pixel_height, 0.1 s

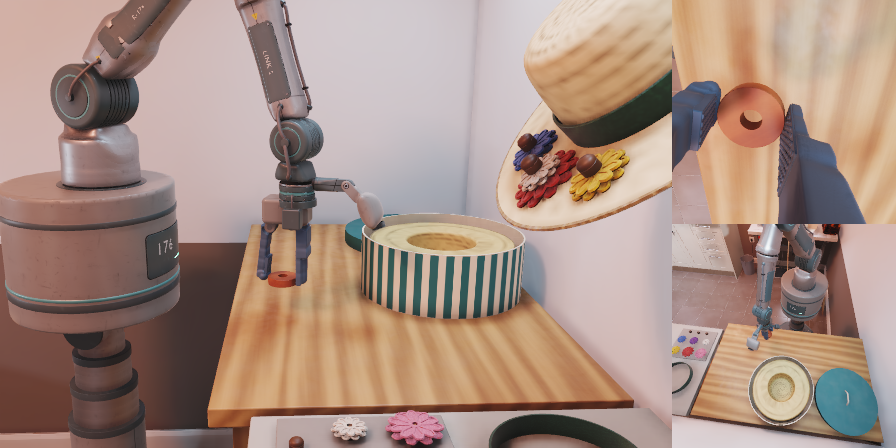R -65 391 1125, 0 100 -1, 98 0 -19, 53. Base. Camera 467, 0 25 97, 100 -1 0

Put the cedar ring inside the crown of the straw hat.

R303248127501499500489 B500500500
